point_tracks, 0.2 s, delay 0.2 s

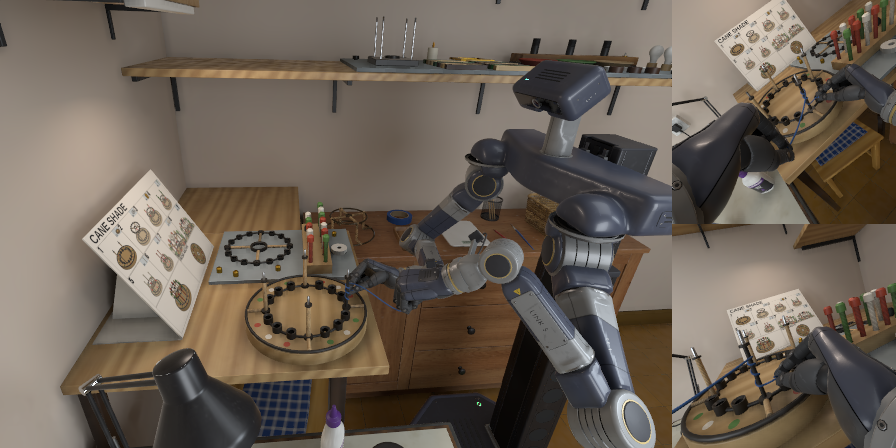R 35 162 982, -78 50 -38, -62 -71 33, 0, tips 11 42 125, 18 49 125, 6 45 64, -11 43 56, -22 41 51. L 147 177 838, -18 76 62, 95 31 -10, 0, tips 14 -41 125, 17 -51 126, 6 -45 63, -10 -43 56, -22 -42 50. Base. Camera 639, 3 -90 -44
0: (384.1, 261.9, 1.027)
1: (351.6, 291.0, 0.978)
2: (346.5, 284.9, 0.985)
3: (0.011, 0.042, 0.125)
4: (0.018, 0.049, 0.125)
5: (0.006, 0.045, 0.064)
6: (-0.011, 0.043, 0.056)
7: (-0.022, 0.041, 0.051)
10: (422.2, 267.0, 0.763)
11: (408.6, 307.5, 0.837)
12: (399.5, 304.4, 0.839)
13: (0.014, -0.041, 0.125)
14: (0.017, -0.051, 0.126)
15: (0.006, -0.045, 0.063)
16: (-0.010, -0.043, 0.056)
17: (-0.022, -0.042, 0.050)
base: (0.000, 0.000, 0.000)

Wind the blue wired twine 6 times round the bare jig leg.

0: (383.9, 262.0, 1.027)
1: (351.4, 291.1, 0.978)
2: (346.3, 285.0, 0.985)
3: (0.016, 0.057, 0.121)
4: (0.018, 0.039, 0.121)
7: (-0.021, 0.041, 0.051)
10: (419.3, 270.9, 0.757)
11: (405.9, 311.2, 0.831)
12: (396.8, 308.1, 0.833)
13: (0.017, -0.062, 0.117)
14: (0.020, -0.031, 0.117)
16: (-0.011, -0.043, 0.056)
17: (-0.021, -0.042, 0.050)
